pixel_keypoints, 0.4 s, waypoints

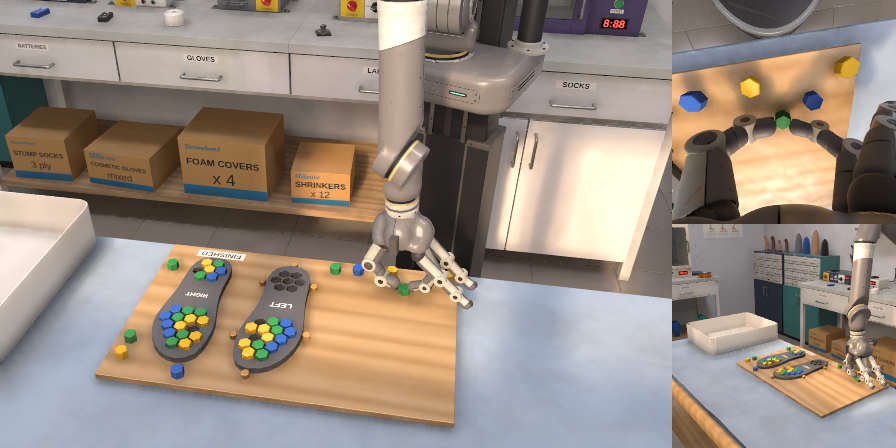R 133 123 1304, 8 84 53, 93 12 -34, 15, tips 0 -22 158, 30 121 160, 0 17 160, -30 124 157. Base. Camera 862, 1 -83 -56

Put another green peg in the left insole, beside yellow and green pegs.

R565514499560590498575593500t500500500i500501499m500497499r500498501 B500500500
